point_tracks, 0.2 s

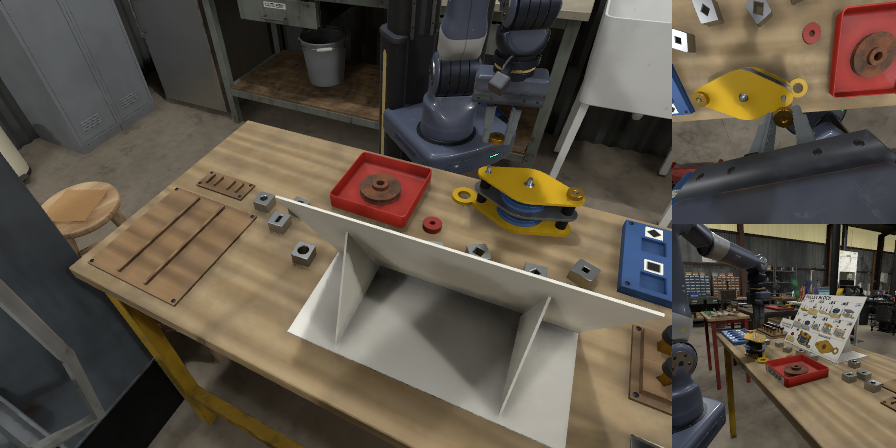R 294 -162 764, 5 71 70, -96 -16 23, 26. Camera 607, -6 -71 -70
0: (512.1, 71.0, 0.680)
1: (509.4, 136.0, 0.758)
2: (482.9, 133.2, 0.769)

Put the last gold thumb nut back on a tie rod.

0: (511.2, 75.4, 0.685)
1: (501.1, 138.5, 0.767)
2: (489.7, 137.6, 0.771)
